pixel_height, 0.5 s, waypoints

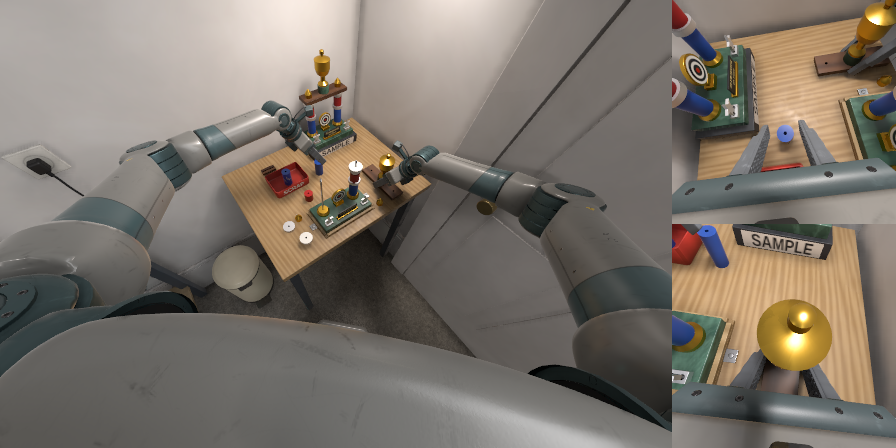R 190 709 623, -31 85 43, 81 0 58, 57. L -72 635 687, 41 87 29, 58 0 -82, 54. Base. Camera 728, 0 86 51, 100 0 0

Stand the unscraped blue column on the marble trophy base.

R381180020500500500490 L318163050 B500500500
